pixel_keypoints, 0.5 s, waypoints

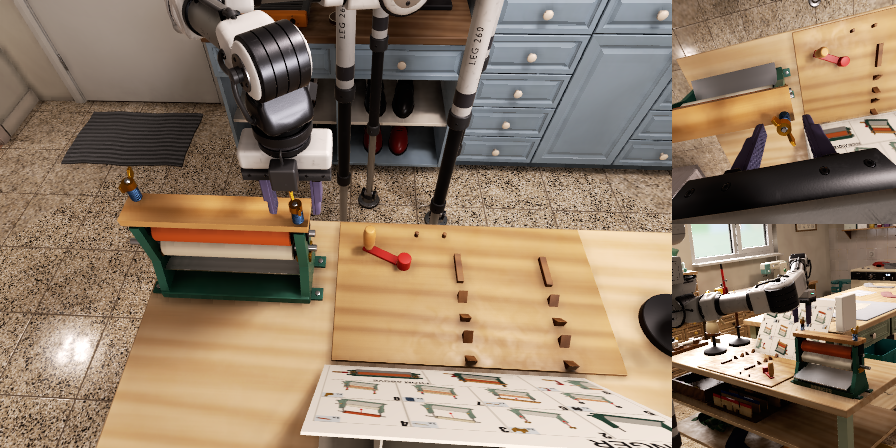R -59 -28 599, 2 60 80, 100 2 -4, 51. Base. Camera 707, -2 -60 -80

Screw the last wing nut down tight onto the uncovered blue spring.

R448374500448472494469464507 B500500500
